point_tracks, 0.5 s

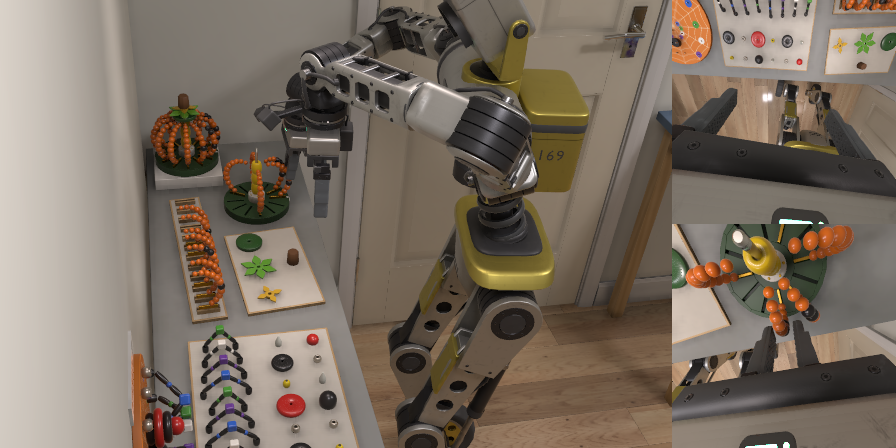R -107 -123 1946, -18 80 57, -19 -60 78, 23. L -25 -58 1336, -5 80 60, -2 -60 80, 110. Base. Camera 1160, 5 -80 -60
0: (296.7, 124.1, 1.878)
1: (290.0, 174.7, 1.930)
2: (287.2, 164.4, 1.963)
10: (322.6, 120.0, 1.265)
11: (319.0, 164.1, 1.388)
12: (319.7, 210.7, 1.284)
base: (0.000, 0.000, 0.000)

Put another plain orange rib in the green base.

0: (283.0, 105.4, 1.820)
1: (276.6, 158.3, 1.870)
2: (273.7, 148.2, 1.904)
10: (322.6, 120.0, 1.265)
11: (319.1, 164.1, 1.388)
12: (319.8, 210.7, 1.284)
